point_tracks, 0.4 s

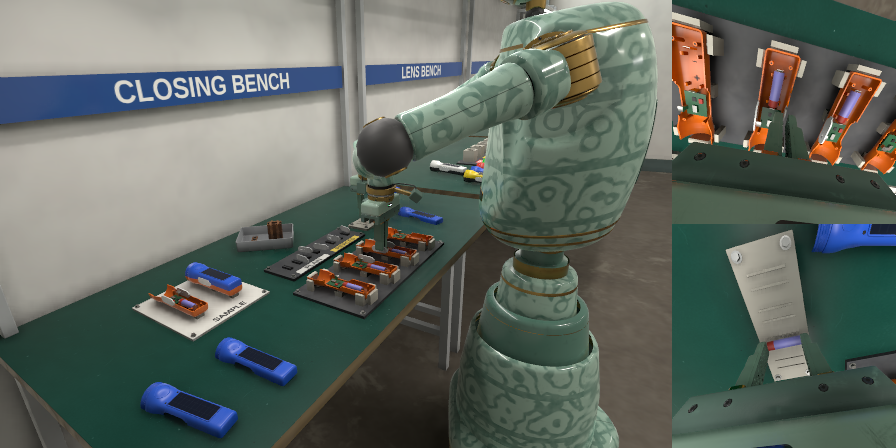R 107 -33 1289, 5 94 34, 81 16 -56, 45. L 112 51 1005, 4 94 35, -57 31 -76, 6. Base. Camera 452, -5 -94 -35
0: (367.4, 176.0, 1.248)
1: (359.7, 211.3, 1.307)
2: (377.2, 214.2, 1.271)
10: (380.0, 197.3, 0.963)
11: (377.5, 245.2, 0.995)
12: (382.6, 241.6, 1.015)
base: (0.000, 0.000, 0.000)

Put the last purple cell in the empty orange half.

0: (367.4, 176.0, 1.248)
1: (360.8, 211.5, 1.305)
2: (376.1, 214.0, 1.273)
10: (380.2, 192.3, 0.963)
11: (374.9, 242.1, 0.986)
12: (385.7, 235.3, 1.023)
